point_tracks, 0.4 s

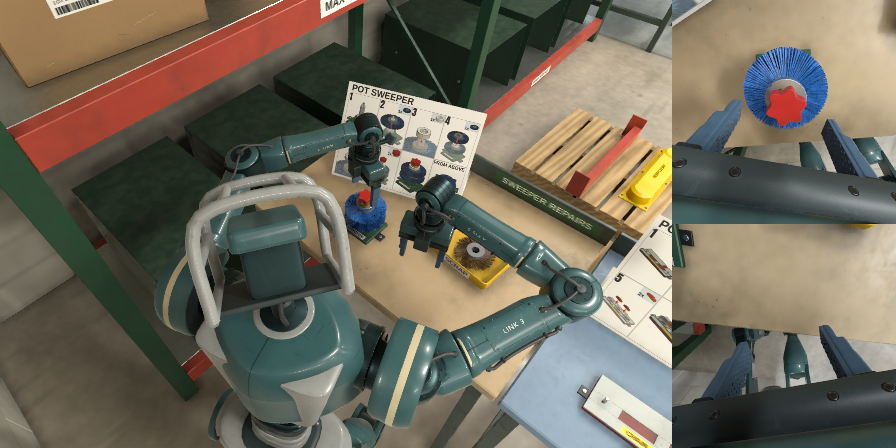R 199 75 1059, 1 63 77, 92 31 -26, 76. L 78 -93 1230, 1 63 78, 46 69 -56, 90. Base. Camera 1064, -2 -63 -78
0: (427.4, 222.8, 0.966)
1: (400.2, 248.5, 1.071)
2: (439.5, 261.8, 1.046)
10: (365.6, 156.1, 1.137)
11: (373.8, 202.1, 1.199)
12: (353.8, 176.4, 1.261)
base: (0.000, 0.000, 0.000)

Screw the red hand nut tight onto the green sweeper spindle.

0: (427.2, 222.7, 0.966)
1: (400.1, 248.5, 1.071)
2: (439.4, 261.8, 1.046)
10: (339.1, 149.1, 1.100)
11: (349.3, 197.0, 1.162)
12: (329.9, 170.8, 1.224)
